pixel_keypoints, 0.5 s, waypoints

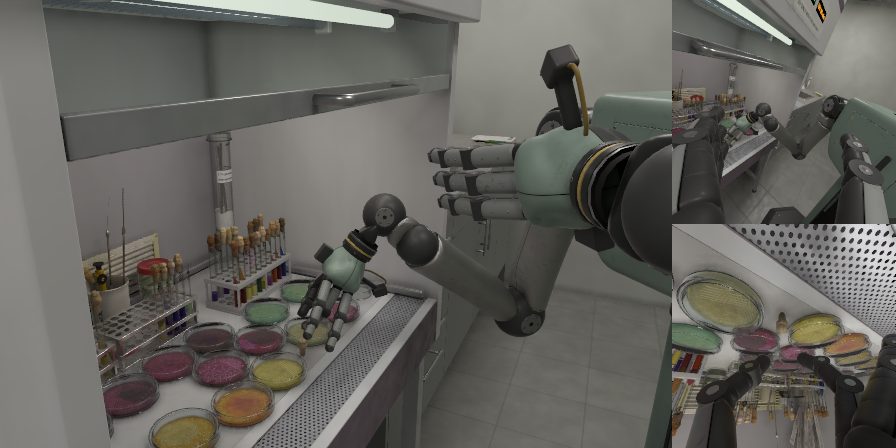R -54 168 972, -60 79 14, 20 32 -93, 30, tips 0 -25 145, 23 102 129, 0 23 146, -23 102 129. L 175 -61 504, -8 -23 97, 96 -27 1, 126, tips 0 76 145, 23 -74 147, 0 -74 147, -23 -74 147. Camera 1357, 0 -95 -30

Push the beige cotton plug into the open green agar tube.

R501594516465662519470684514t500500500i500500500m500500500r500500500 L750432497755372498609433498
